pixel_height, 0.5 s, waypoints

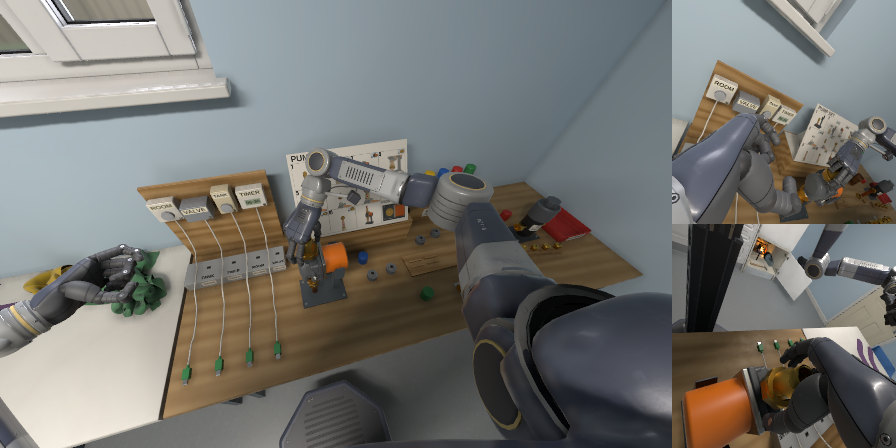R -76 515 355, 0 100 0, -53 0 -85, 73, tips 14 3 124, 24 91 126, 6 91 125, -10 40 66, -22 39 60. L -374 389 218, 90 30 31, 33 0 -94, 30, tips 16 -16 107, 16 -78 107, 6 -44 74, -10 -40 66, -22 -39 59. Base. Head -14 49. Camera 788, 0 75 66, 100 0 0

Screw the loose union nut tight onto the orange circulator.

R307248275500465499501t500500500i500500500r500500500l500500500 L142270400500500500501t500500500i500500500m500500500r500500500l500500500 B500500500
